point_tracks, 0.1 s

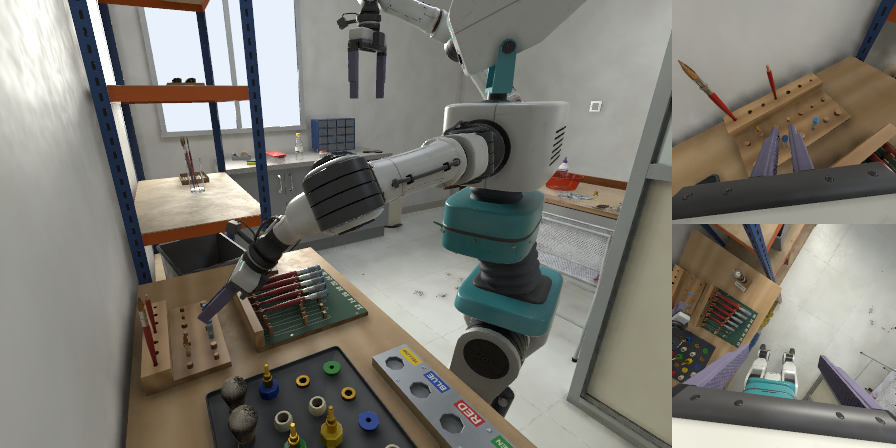R 94 -386 995, 2 94 34, 62 -28 73, 128. L -286 197 745, -69 69 22, -4 -34 94, 18. Base. Camera 1316, -2 -94 -34
0: (367.2, 48.2, 0.954)
1: (352.2, 93.1, 0.941)
2: (379.6, 93.4, 1.050)
10: (240.4, 276.3, 0.718)
11: (209.2, 306.6, 0.763)
12: (203.8, 316.7, 0.727)
base: (0.000, 0.000, 0.000)

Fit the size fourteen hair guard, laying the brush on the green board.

0: (367.3, 48.2, 0.955)
1: (352.2, 93.1, 0.941)
2: (379.7, 93.4, 1.050)
10: (241.4, 284.1, 0.724)
11: (210.5, 313.7, 0.769)
12: (205.1, 324.0, 0.733)
